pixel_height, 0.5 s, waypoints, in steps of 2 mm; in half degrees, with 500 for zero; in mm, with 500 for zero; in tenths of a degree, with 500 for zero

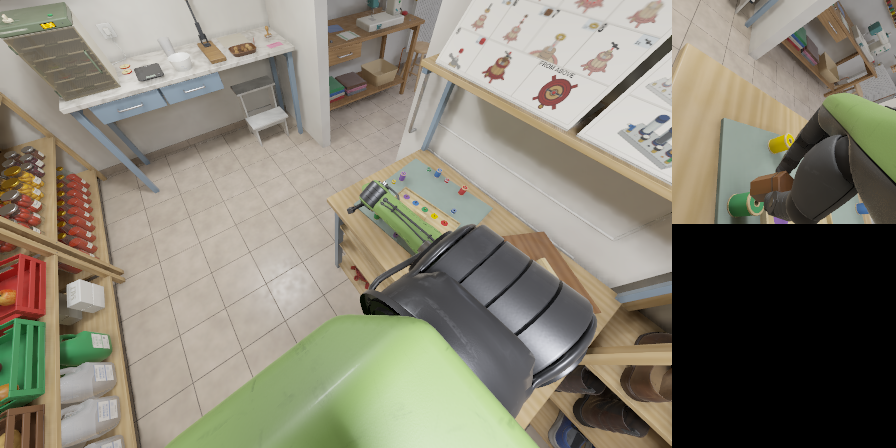R 142 686 516, 33 94 5, -16 0 99, 8, tips 16 29 124, 15 60 126, 7 45 63, -10 43 56. Base. Camera 1660, 0 85 53, 100 0 0

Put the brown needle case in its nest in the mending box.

R383242494494437499492t501511497i502488496m500500500r500500500 B500500500
